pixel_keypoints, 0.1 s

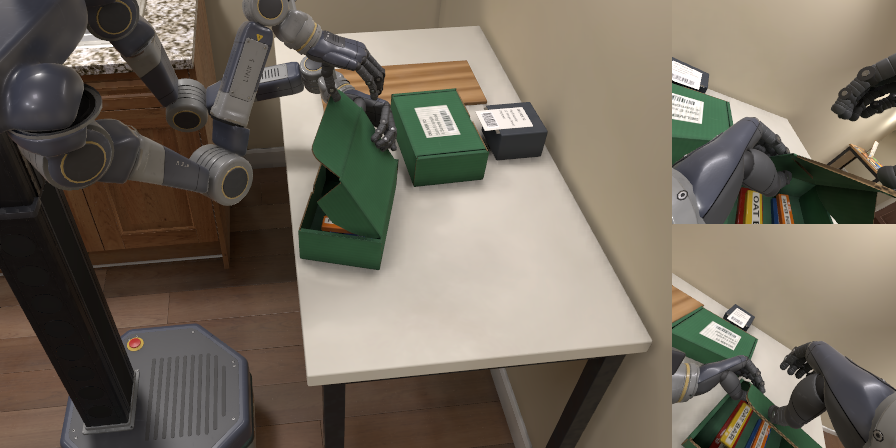R 36 -253 1242, 22 69 69, 98 -15 -16, 55, tips 12 11 124, 21 81 125, 4 81 125, -12 82 121, -27 84 109. L 79 -169 1313, 4 85 -53, -100 6 1, 3, tips 7 -30 123, 20 -44 121, 4 -53 123, -12 -62 120, -28 -86 110. Base. Camera 973, 0 -71 -71

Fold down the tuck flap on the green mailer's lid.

R497224509492313510533299507t506494500m500500500l500499500 L535308500534373499543372500t519469487i499506497m500509495r500506498l500500500 B500500500
